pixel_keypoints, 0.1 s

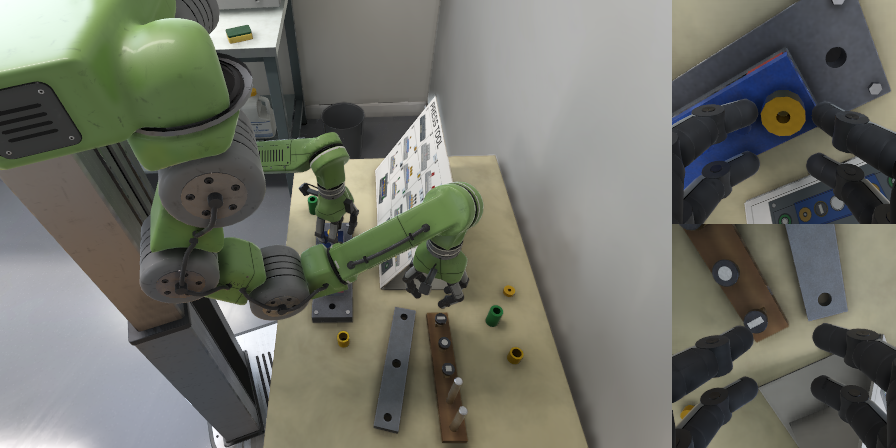R 196 135 883, 5 64 77, -89 -33 33, 35, tips 18 -26 146, 18 25 146, -18 25 146, -18 -26 147. L 8 25 1079, 11 66 74, 53 -67 52, 32, tips 18 24 146, 18 -24 147, -18 -23 146, -18 23 146. Base. Camera 927, -5 -64 -77

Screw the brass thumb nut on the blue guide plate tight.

R603547500607605501583592499t500500500i500500500m500500500r500501499 L497461503503496510502524500t500500500i500500500m500500500r500499499 B500500500
